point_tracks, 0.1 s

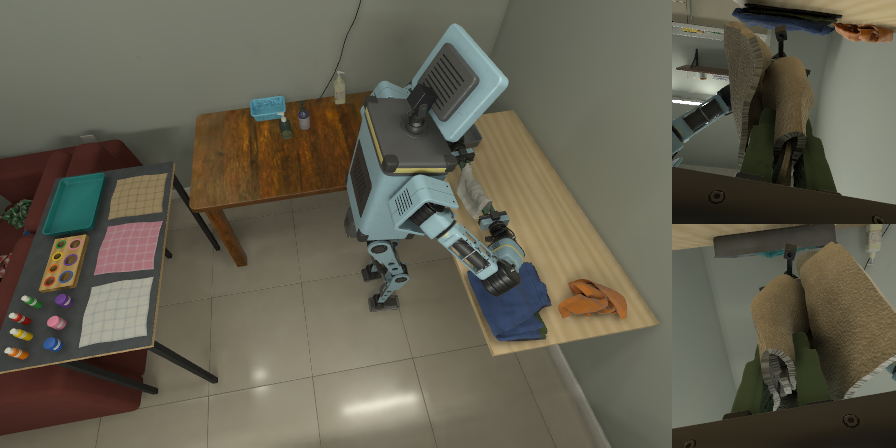R 652 -89 1547, -14 -79 60, -98 21 5, 16. L 621 -241 1654, 17 86 -48, 98 -21 -3, 15. Base. Camera 2207, -4 -55 -83
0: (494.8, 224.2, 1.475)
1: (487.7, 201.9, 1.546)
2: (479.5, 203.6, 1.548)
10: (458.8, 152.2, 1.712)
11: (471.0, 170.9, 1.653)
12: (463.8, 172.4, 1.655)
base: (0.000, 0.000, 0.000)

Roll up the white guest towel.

0: (494.7, 225.2, 1.476)
1: (486.7, 203.5, 1.551)
2: (480.0, 204.5, 1.550)
10: (458.7, 152.1, 1.715)
11: (469.9, 171.5, 1.659)
12: (464.0, 172.3, 1.657)
